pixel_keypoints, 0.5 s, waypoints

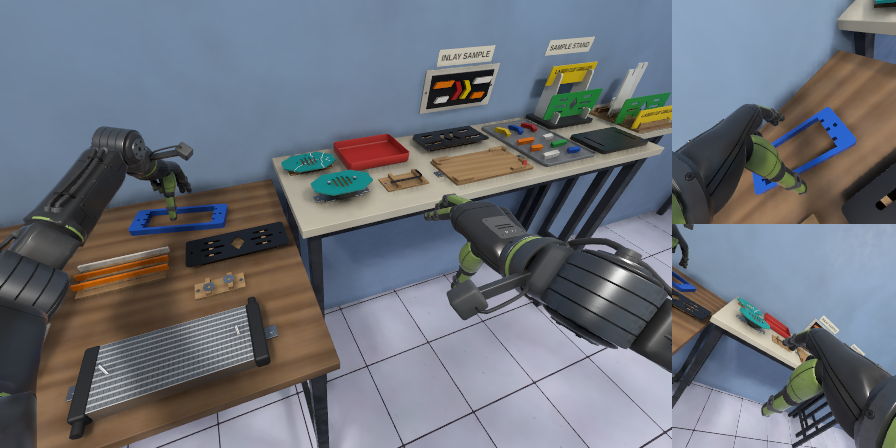R 167 37 478, -9 36 93, -18 -92 34, 96, tips 15 -10 124, 24 103 125, 6 104 125, -10 40 66, -21 39 60. L -384 -56 773, 2 77 64, 13 63 -77, 96, tips 15 12 123, 23 -106 124, 6 -106 125, -10 -40 67, -21 -39 60. Base. Camera 525, 0 -76 -64

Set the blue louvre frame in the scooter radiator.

R651490498620591498597483498t500500500i500500500m500501500r500500499l500500500 L326405514337491514348450512t500500500i499500500m500500500r500500500l500500501 B500500500
